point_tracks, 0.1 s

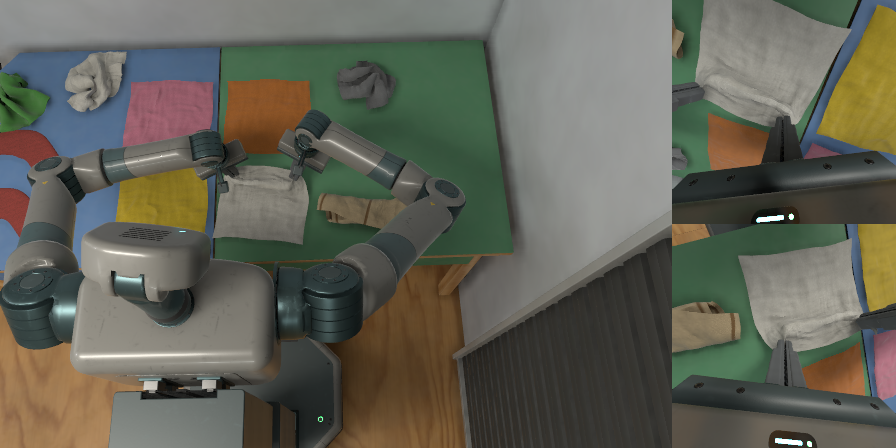R -112 -136 1603, -23 33 91, -88 -47 -5, 2. L -281 -143 1599, 6 12 99, -90 43 0, 2. Base. Camera 2357, 1 -34 -94
0: (302.1, 154.0, 1.494)
1: (297.6, 175.2, 1.604)
2: (290.6, 171.4, 1.603)
10: (221.0, 160.8, 1.480)
11: (228.5, 172.5, 1.599)
12: (235.7, 169.1, 1.599)
base: (0.000, 0.000, 0.000)

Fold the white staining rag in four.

0: (302.0, 160.6, 1.475)
1: (297.4, 177.4, 1.589)
2: (290.7, 174.5, 1.586)
10: (216.6, 167.5, 1.462)
11: (226.4, 174.5, 1.582)
12: (233.6, 172.0, 1.580)
